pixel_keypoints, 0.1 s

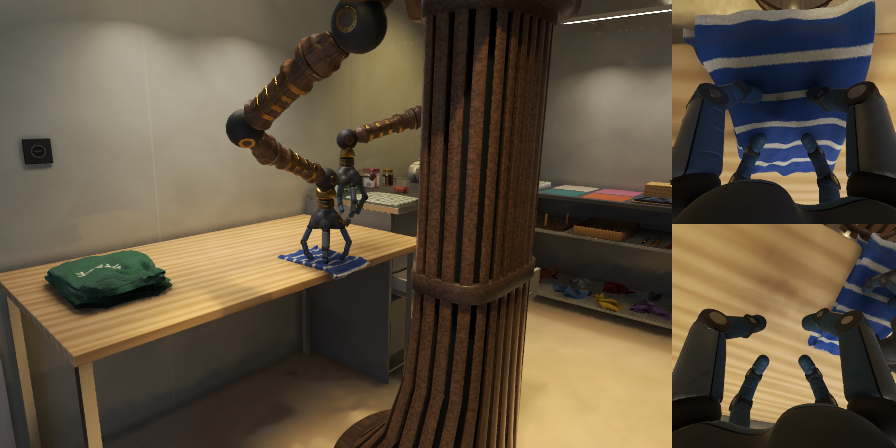R 41 -52 1897, 0 98 22, -93 8 -35, 75, tips 0 -47 179, 47 0 179, 0 48 179, -48 0 179. L -36 117 1739, 0 97 22, -3 22 -97, 90, tips 0 55 179, 55 1 179, 0 -55 179, -55 -1 179. Base. Camera 1319, 0 -98 -22

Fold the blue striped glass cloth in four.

R510435500519478499499480501t500500500i500500500m500499500r500500500 L491500497491555499492543493t500500500i502501501m501500500r501502500 B500500500
